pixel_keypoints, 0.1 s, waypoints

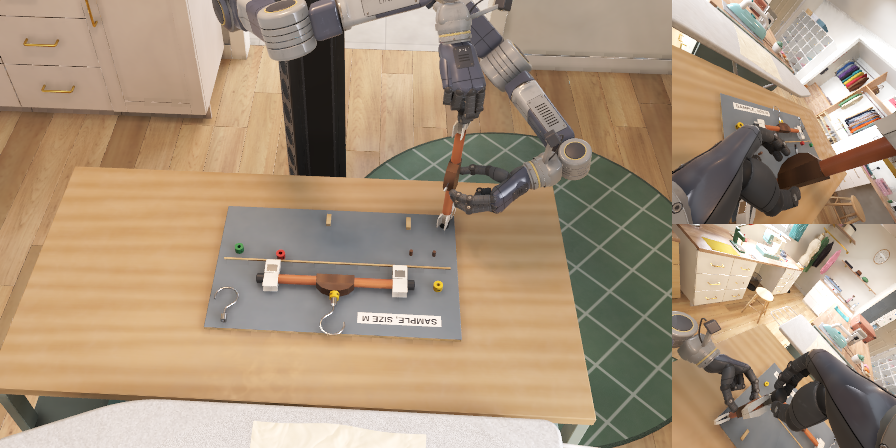R 245 -214 1394, 0 65 76, 24 74 -63, 13, tips 15 30 124, 24 58 125, 5 58 125, -10 43 56, -22 42 51. L 260 -84 1521, -90 -19 38, 35 -84 41, 45, tips 15 -17 124, 24 -77 126, 7 -77 125, -10 -39 64, -21 -39 59. Base. Camera 1266, 0 -65 -76

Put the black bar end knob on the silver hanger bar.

R635256499624328496628338502t502518494i498491497m500492496r500500500l500500500 L690448501634417498627461495t499500500i499501500m500500500r500500500l500500501 B500500501
